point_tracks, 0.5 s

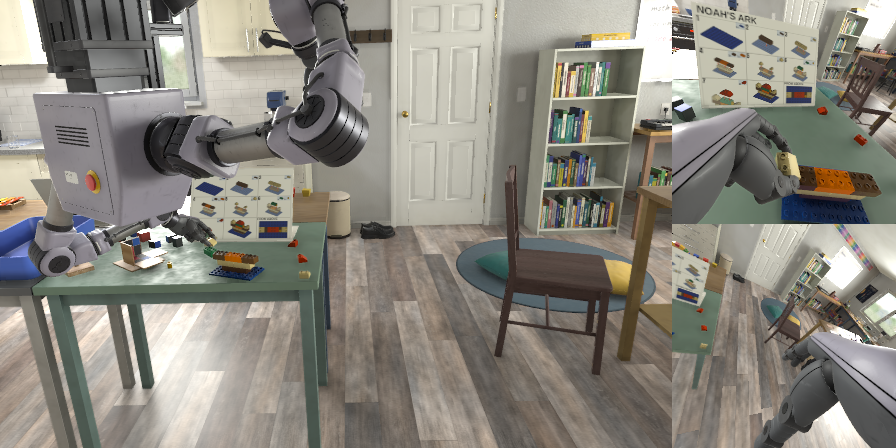R -24 -236 1051, 3 95 31, 59 -27 76, 96, tips 15 -12 123, 26 105 124, 5 106 125, -16 106 122, -40 102 103. L -428 58 1667, 70 71 11, -6 21 -98, 16, tips 15 -25 124, 22 -66 126, 5 -45 63, -12 -43 55, -28 -40 51. Base. Camera 668, -3 -95 -31
0: (321.2, 52.3, 1.013)
1: (306.4, 114.8, 1.007)
2: (339.5, 109.3, 1.095)
3: (0.015, -0.012, 0.123)
4: (0.026, 0.105, 0.124)
5: (0.005, 0.106, 0.125)
6: (-0.016, 0.106, 0.122)
7: (-0.040, 0.102, 0.103)
10: (182.5, 214.7, 1.654)
11: (206.7, 241.3, 1.650)
12: (210.0, 238.8, 1.684)
13: (0.015, -0.025, 0.124)
14: (0.022, -0.066, 0.126)
15: (0.005, -0.045, 0.063)
16: (-0.012, -0.043, 0.055)
17: (-0.028, -0.040, 0.051)
base: (0.000, 0.000, 0.000)

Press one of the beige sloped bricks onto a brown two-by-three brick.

0: (321.2, 52.4, 1.013)
1: (306.4, 114.9, 1.007)
2: (339.6, 109.3, 1.095)
10: (193.2, 216.8, 1.676)
11: (215.0, 244.1, 1.665)
12: (217.8, 242.6, 1.684)
13: (0.017, -0.037, 0.122)
14: (0.021, -0.054, 0.122)
15: (0.005, -0.044, 0.064)
16: (-0.012, -0.042, 0.056)
17: (-0.027, -0.040, 0.051)
